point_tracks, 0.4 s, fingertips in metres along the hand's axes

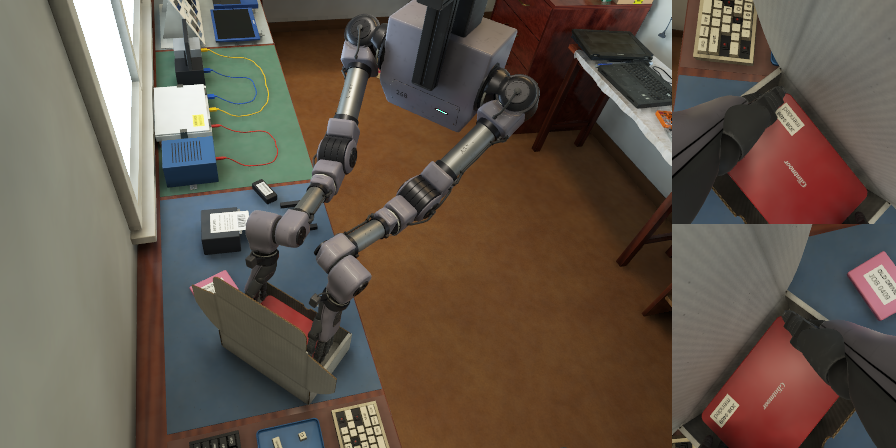R -151 219 1239, 50 86 10, -72 35 59, 29, tips 55 104 74, 30 142 98, 5 152 104, -20 144 99, -44 121 87. L -96 249 1219, -79 16 59, -33 -93 -18, 27, tips 55 -104 74, 30 -143 97, 5 -150 105, -20 -142 100, -44 -121 87. Base. Camera 1989, 7 -66 -75
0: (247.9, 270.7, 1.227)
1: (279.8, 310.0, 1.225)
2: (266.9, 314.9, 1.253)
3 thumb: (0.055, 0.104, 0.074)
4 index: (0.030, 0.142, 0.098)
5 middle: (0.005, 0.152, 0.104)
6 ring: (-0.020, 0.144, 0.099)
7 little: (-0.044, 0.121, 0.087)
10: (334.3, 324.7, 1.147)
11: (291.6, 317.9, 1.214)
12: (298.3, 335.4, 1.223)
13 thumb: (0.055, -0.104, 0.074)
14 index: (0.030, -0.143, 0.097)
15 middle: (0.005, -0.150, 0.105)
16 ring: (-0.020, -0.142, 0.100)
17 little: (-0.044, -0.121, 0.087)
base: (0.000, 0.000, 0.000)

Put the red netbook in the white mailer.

0: (250.8, 283.1, 1.260)
1: (280.3, 321.9, 1.259)
2: (271.8, 325.3, 1.279)
4 index: (0.030, 0.143, 0.097)
5 middle: (0.011, 0.143, 0.113)
6 ring: (-0.025, 0.132, 0.109)
7 little: (-0.044, 0.122, 0.085)
10: (330.9, 333.9, 1.183)
11: (290.1, 328.6, 1.250)
12: (294.3, 340.3, 1.256)
14 index: (0.030, -0.142, 0.098)
15 middle: (0.013, -0.140, 0.114)
16 ring: (-0.027, -0.131, 0.109)
17 little: (-0.044, -0.122, 0.085)
